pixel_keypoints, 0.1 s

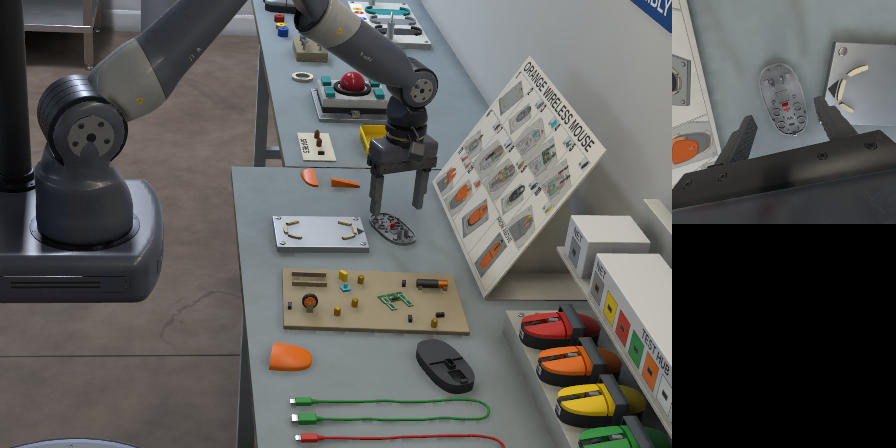R 105 -34 1899, -8 88 46, -89 14 -43, 74. Base. Camera 1697, 8 -88 -46

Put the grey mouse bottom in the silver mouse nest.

R564386506579475505534487506 B500500500
